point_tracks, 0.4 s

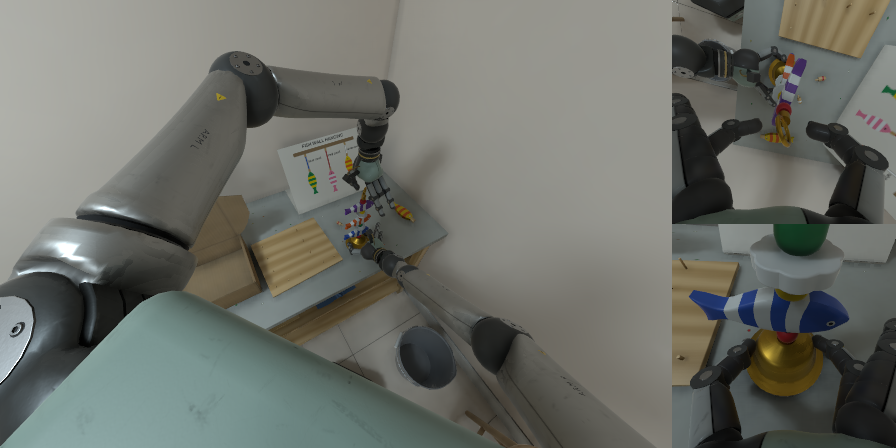R 94 67 938, -42 -30 86, 84 -48 24, 64, tips 0 -42 146, 23 103 128, 0 40 147, -23 103 128. L 92 -97 738, 1 62 79, -64 -60 48, 46, tips 0 33 129, 23 -101 130, 0 -31 131, -23 -103 129. Base. Head 23 52. Camera 809, 0 -62 -79
0: (373.5, 250.6, 0.835)
1: (349.1, 244.0, 0.928)
2: (365.5, 234.0, 0.948)
3: (0.000, -0.042, 0.146)
4: (0.023, 0.103, 0.128)
5: (0.000, 0.040, 0.147)
6: (-0.023, 0.103, 0.128)
10: (366.6, 163.3, 0.644)
11: (355.9, 188.2, 0.754)
12: (369.9, 199.0, 0.722)
13: (0.000, 0.033, 0.129)
14: (0.023, -0.101, 0.130)
15: (0.000, -0.031, 0.131)
16: (-0.023, -0.103, 0.129)
base: (0.000, 0.000, 0.000)
head: (0.399, 0.901)

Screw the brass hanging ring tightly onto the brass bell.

0: (373.4, 251.2, 0.837)
1: (350.6, 243.8, 0.933)
2: (364.0, 235.6, 0.949)
3: (0.000, -0.036, 0.145)
5: (0.000, 0.027, 0.146)
10: (367.2, 163.2, 0.644)
11: (353.2, 193.5, 0.738)
12: (373.1, 193.2, 0.739)
14: (0.023, -0.103, 0.130)
